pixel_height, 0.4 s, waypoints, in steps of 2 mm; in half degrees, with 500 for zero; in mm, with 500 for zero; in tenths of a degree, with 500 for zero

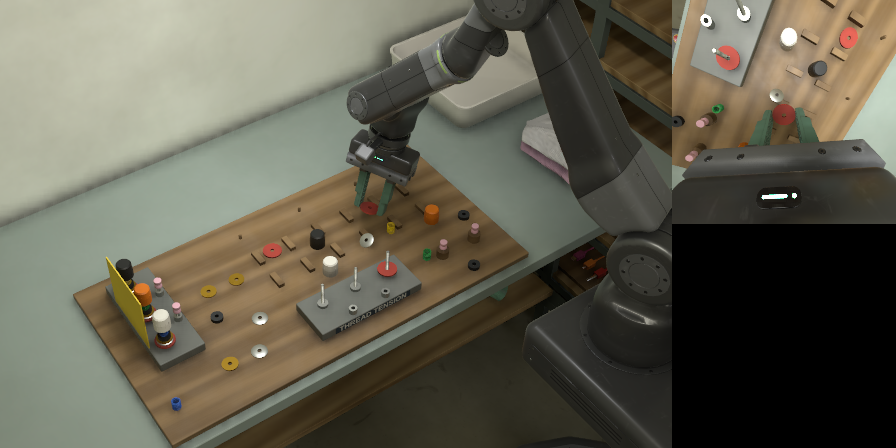R 58 1225 1291, -19 97 -13, -89 -12 44, 32. Base. Camera 2091, 0 70 71, 100 0 0

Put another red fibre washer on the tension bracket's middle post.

R357244445518451485496 B500500500
